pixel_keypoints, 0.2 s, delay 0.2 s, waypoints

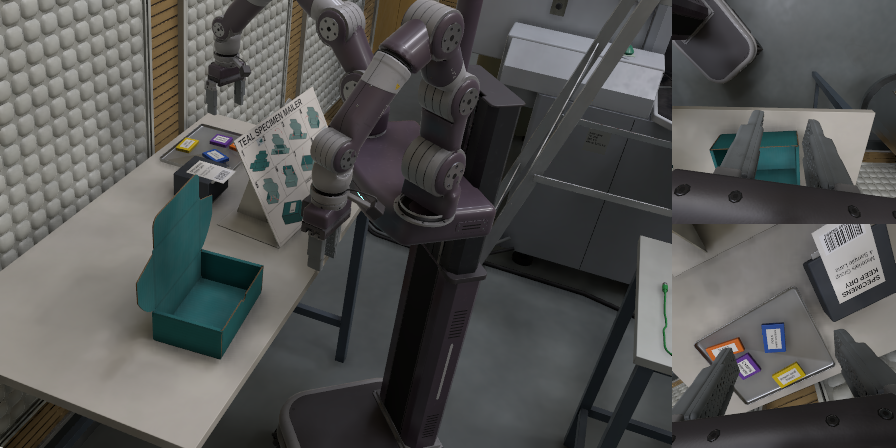R -309 -334 2070, -10 83 54, -62 38 -69, 94. L -25 60 1373, -10 82 56, -50 45 -74, 40. Base. Camera 1125, 11 -83 -55

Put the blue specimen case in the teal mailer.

R392276550405326547377341550 L492465500 B500499501
